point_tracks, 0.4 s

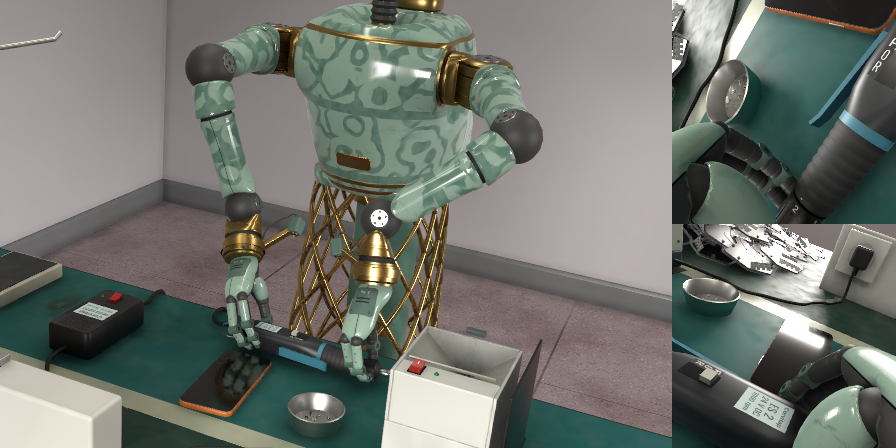R -108 159 1312, 33 94 11, -39 25 -89, 32, tips 12 17 104, 17 62 105, 3 62 105. L 42 193 1251, 19 84 50, 41 -53 74, 21, tips 12 -21 104, 17 -54 105, 4 -54 105. Camera 628, 9 -94 -34
0: (230.8, 255.8, 1.298)
1: (268.1, 327.3, 1.335)
2: (251.3, 340.2, 1.289)
3: (0.012, 0.017, 0.104)
4: (0.017, 0.062, 0.105)
5: (0.003, 0.062, 0.105)
10: (350.3, 293.2, 1.190)
11: (371.6, 354.3, 1.266)
12: (360.1, 373.6, 1.236)
13: (0.012, -0.021, 0.104)
14: (0.017, -0.054, 0.105)
15: (0.004, -0.054, 0.105)

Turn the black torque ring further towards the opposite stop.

0: (231.1, 256.3, 1.299)
1: (266.1, 329.5, 1.329)
2: (254.0, 338.9, 1.296)
3: (0.015, 0.042, 0.097)
4: (0.017, 0.045, 0.101)
5: (0.004, 0.053, 0.103)
10: (362.2, 280.9, 1.222)
11: (370.5, 360.1, 1.264)
12: (363.6, 367.5, 1.242)
13: (0.014, -0.042, 0.096)
14: (0.017, -0.037, 0.099)
15: (0.004, -0.045, 0.101)
